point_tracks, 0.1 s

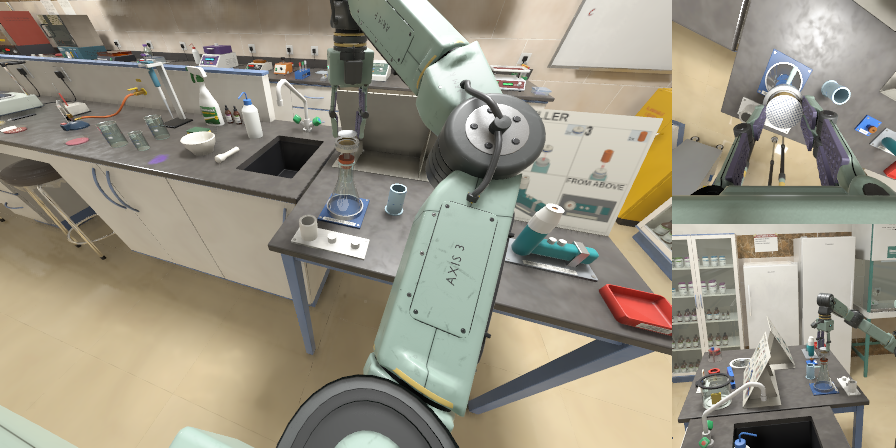R 27 -227 530, 0 72 69, 99 -10 10, 45. Base. Camera 447, 0 -73 -68
0: (348.6, 65.8, 0.447)
1: (333.0, 127.8, 0.527)
2: (360.0, 126.3, 0.533)
base: (0.000, 0.000, 0.000)

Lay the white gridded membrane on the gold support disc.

0: (348.6, 67.6, 0.449)
1: (334.2, 129.0, 0.529)
2: (358.7, 127.6, 0.535)
